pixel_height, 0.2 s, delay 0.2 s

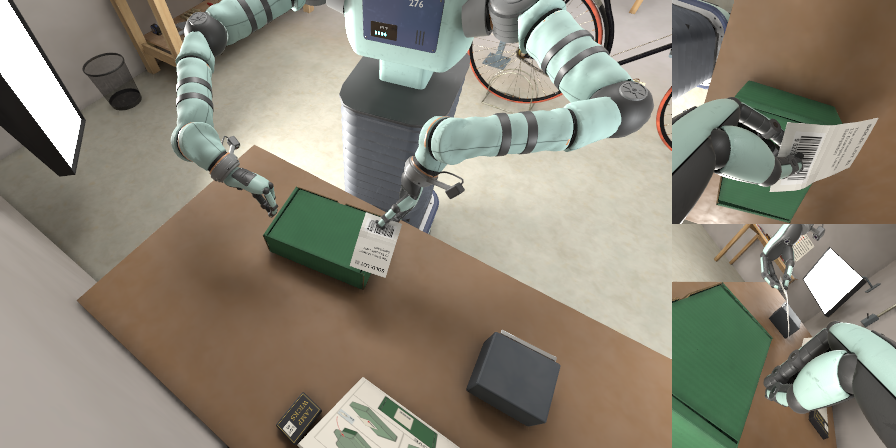R -167 610 452, 25 95 -21, 84 -32 -44, 0, tips 11 34 104, 18 40 105, 3 41 105. L 65 591 396, -76 39 -53, -20 -90 -39, 0, tips 13 -36 104, 20 -43 105, 3 -44 105. Base. Camera 761, -4 83 56, 100 5 0

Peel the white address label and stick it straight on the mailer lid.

R268206155503502504500t501504499i500501500m500499500 L340200168504497498500t500483493i496513494m500507496 B500500500
